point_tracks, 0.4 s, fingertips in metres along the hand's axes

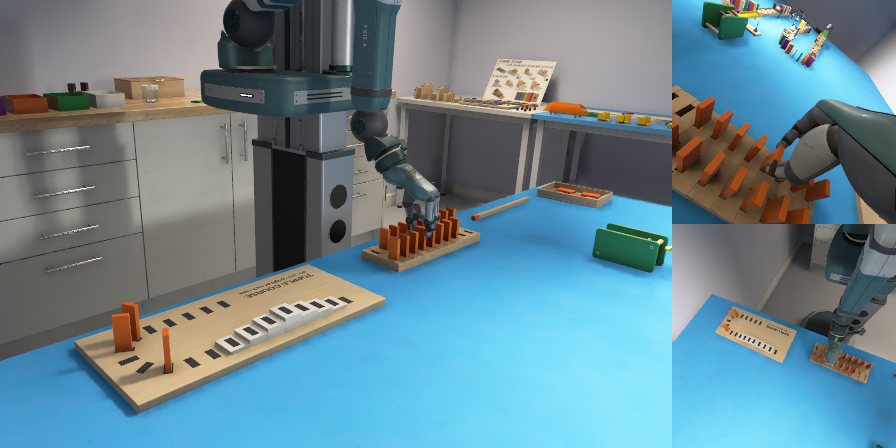R 174 11 1165, 9 92 39, 69 22 -69, 10, tips 15 28 125, 15 61 126, 6 44 69. Base. Camera 433, 2 -95 -31
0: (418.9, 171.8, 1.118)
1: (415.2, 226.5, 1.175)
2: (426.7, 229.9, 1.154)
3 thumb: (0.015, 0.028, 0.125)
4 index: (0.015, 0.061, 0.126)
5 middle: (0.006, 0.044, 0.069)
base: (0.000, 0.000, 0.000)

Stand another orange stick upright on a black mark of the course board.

0: (420.3, 143.2, 1.097)
1: (418.1, 200.8, 1.151)
2: (426.0, 202.8, 1.137)
3 thumb: (0.015, 0.032, 0.124)
4 index: (0.016, 0.057, 0.125)
5 middle: (0.006, 0.044, 0.068)
